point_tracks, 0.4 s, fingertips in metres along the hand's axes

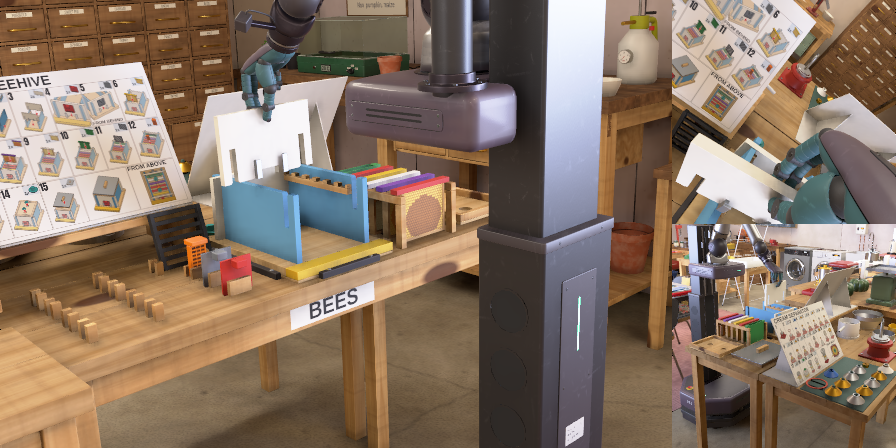R -135 -201 1524, 4 96 27, -65 -18 74, 7, tips 15 34 124, 24 55 126, 6 56 125, -10 43 55, -22 42 51. Base. Camera 501, -5 -96 -28
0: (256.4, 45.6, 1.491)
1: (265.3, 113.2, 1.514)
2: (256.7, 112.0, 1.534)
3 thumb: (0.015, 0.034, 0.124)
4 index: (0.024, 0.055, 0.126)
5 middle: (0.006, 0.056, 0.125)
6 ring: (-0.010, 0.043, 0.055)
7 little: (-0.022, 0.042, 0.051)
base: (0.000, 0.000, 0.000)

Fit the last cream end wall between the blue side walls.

0: (304.1, 40.2, 1.490)
1: (311.4, 107.8, 1.515)
2: (304.5, 106.9, 1.530)
3 thumb: (0.017, 0.051, 0.118)
4 index: (0.022, 0.046, 0.122)
5 middle: (0.005, 0.049, 0.121)
6 ring: (-0.010, 0.044, 0.055)
